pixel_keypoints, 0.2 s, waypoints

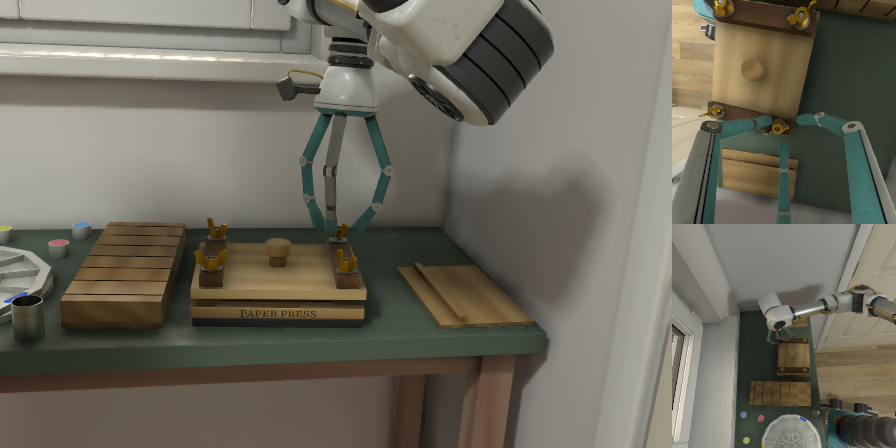R 1 0 989, -8 98 18, 22 -16 96, 43, tips 0 -28 199, 25 14 199, -24 14 199. Base. Camera 380, 5 -95 -30

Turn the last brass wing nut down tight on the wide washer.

R502360517487500509499491513t500500500i501500500m500501500 B500500500
